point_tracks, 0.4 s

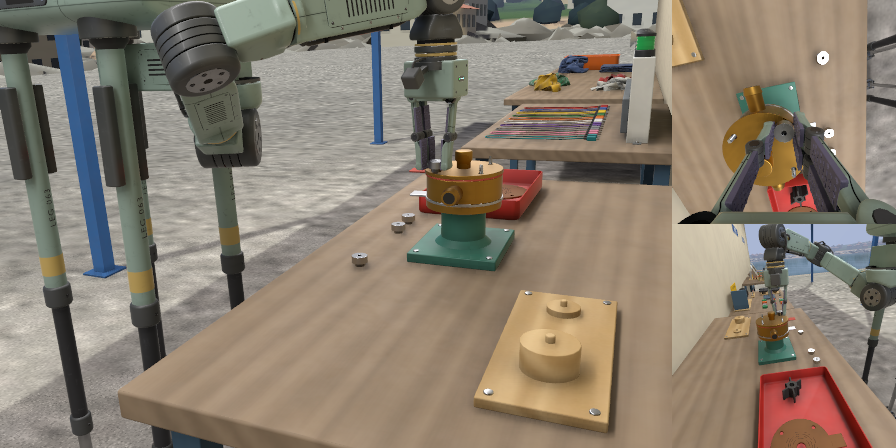R 157 -104 983, 5 96 28, -80 -13 58, 23. Base. Camera 350, -5 -96 -29
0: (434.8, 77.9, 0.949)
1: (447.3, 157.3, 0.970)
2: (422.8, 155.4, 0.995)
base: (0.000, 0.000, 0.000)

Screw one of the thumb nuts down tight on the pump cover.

0: (434.9, 77.9, 0.949)
1: (450.5, 157.4, 0.968)
2: (419.9, 155.2, 0.998)
